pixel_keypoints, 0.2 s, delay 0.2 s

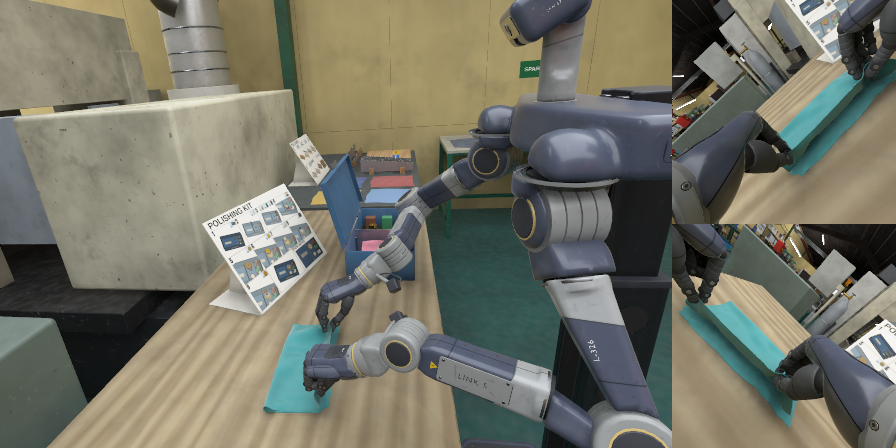R -17 247 932, -26 93 27, -94 -18 -28, 0, tips 17 41 124, 21 57 126, 4 49 126, -12 47 122, -27 49 109. L -33 319 751, -24 85 47, 89 39 -25, 0, tips 14 -40 126, 17 -52 126, 6 -45 63, -10 -43 56, -22 -42 51. Base. Camera 603, -8 -93 -35

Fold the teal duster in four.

R506586501498652502487651499t500518492i499489495m500494497r500500500l500500500 L498678500488746501479738501t503477492i503520492m500500500r500500500l500500500 B500500500
